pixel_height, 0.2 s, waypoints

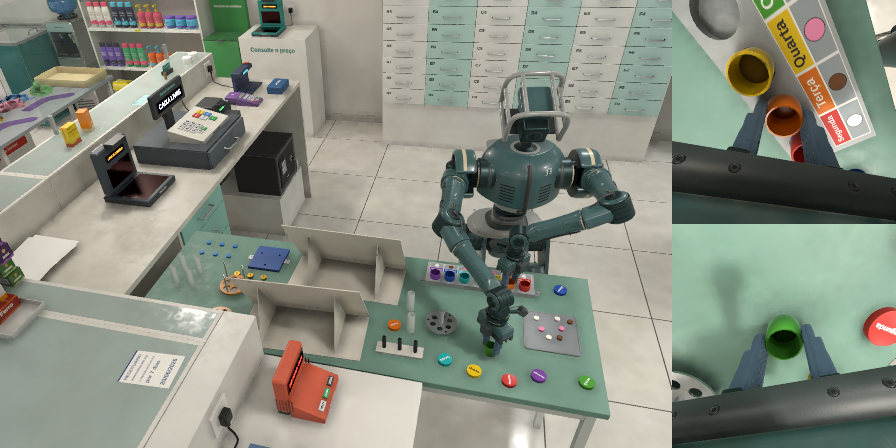R 412 1303 1079, -1 100 0, 44 0 -90, 37. L 542 1299 1357, 0 100 0, 86 0 51, 37. Base. Camera 1335, -3 60 80, 100 6 0

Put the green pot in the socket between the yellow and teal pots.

R490345033501500499495 L509282033500500500514 B500500500
